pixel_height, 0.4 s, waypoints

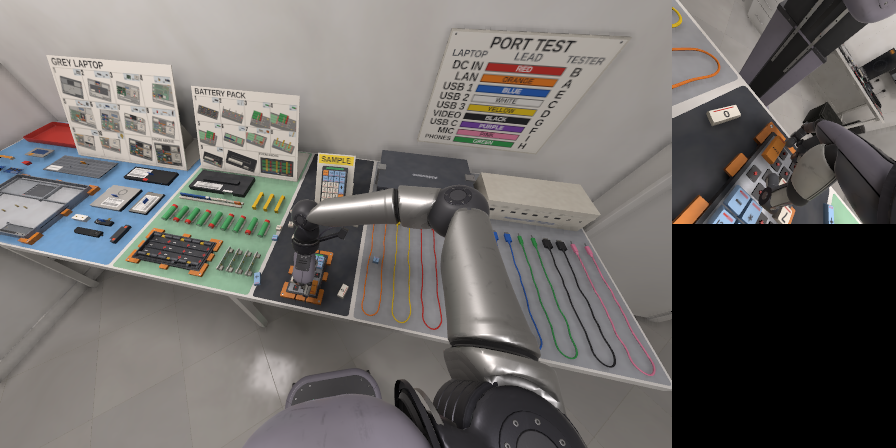R -66 571 252, 3 99 15, -19 15 -97, 27, tips 13 12 91, 13 66 92, 6 37 62, -9 34 55. Base. Head -8 52. Camera 605, 0 79 61, 100 0 0

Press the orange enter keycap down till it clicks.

R312277036500500500490t501505500i502491500m500500500r500500500 B500500500
